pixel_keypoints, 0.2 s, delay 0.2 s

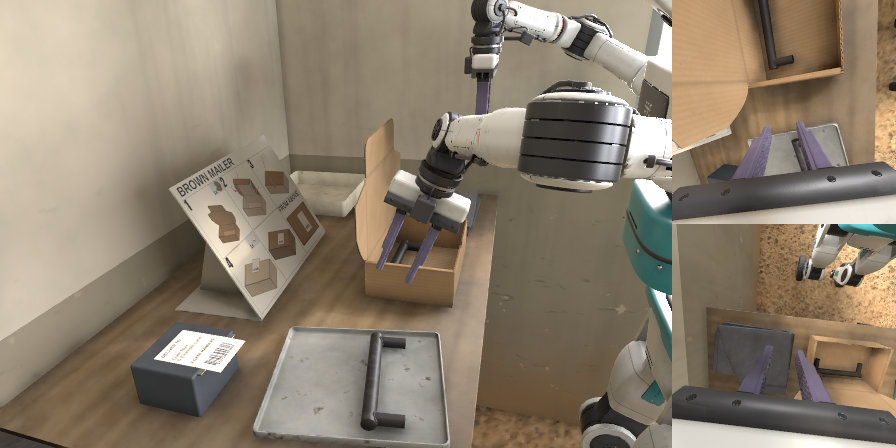R 346 -232 1166, 5 92 39, -35 38 -85, 40. L 107 79 869, -30 82 49, 90 41 -15, 44. Base. Camera 537, -5 -92 -39

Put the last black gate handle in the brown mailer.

R647275500644349500642357500 L566524403567627403529611403 B500500500
